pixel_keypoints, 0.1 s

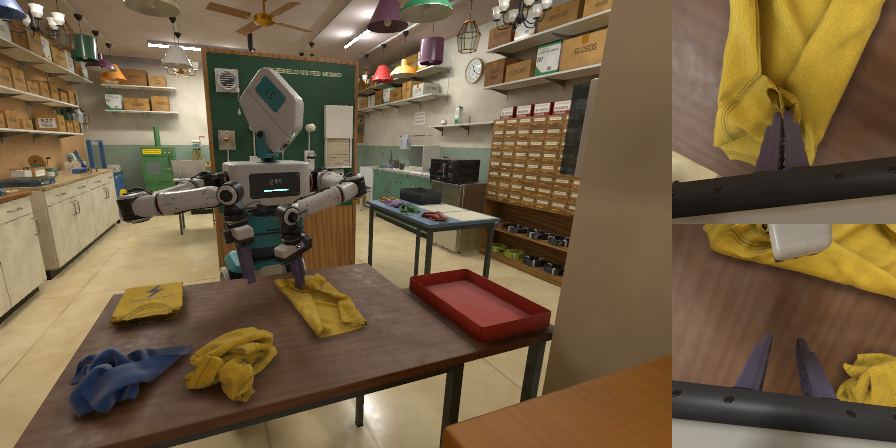R -262 159 1001, 12 95 30, 53 20 -83, 34. L -122 207 1143, 12 91 39, -60 38 -70, 3. Base. Camera 1306, 0 -97 -24

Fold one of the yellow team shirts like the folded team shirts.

R405522500 L458543500460593495467585504
